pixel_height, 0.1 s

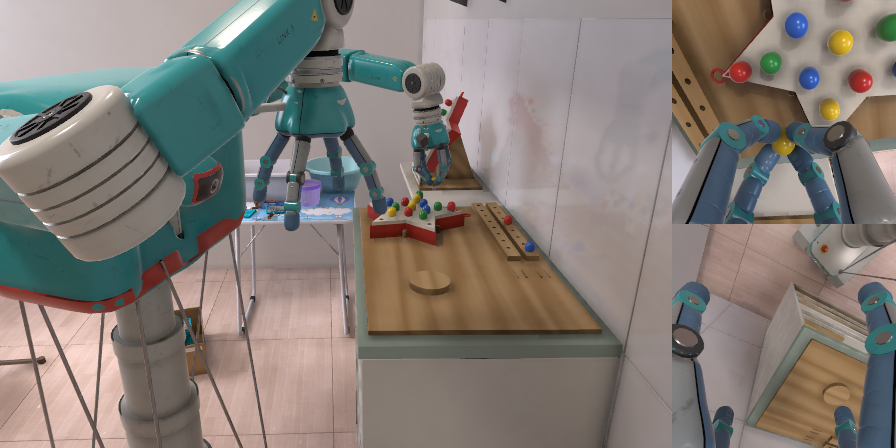R -24 189 579, 0 100 0, 33 0 94, 126, tips 0 -73 123, 72 0 123, 0 72 123, -72 0 123. L 211 334 1148, 14 99 -4, -88 11 -46, 12, tips 0 11 123, 12 0 123, 0 -14 123, -13 0 122. Base. Camera 436, -1 36 93, 100 2 0

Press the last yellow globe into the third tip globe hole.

R317197247500500500500 L408179101500519501488t500489494i482500490m500518490r517500491 B500500500
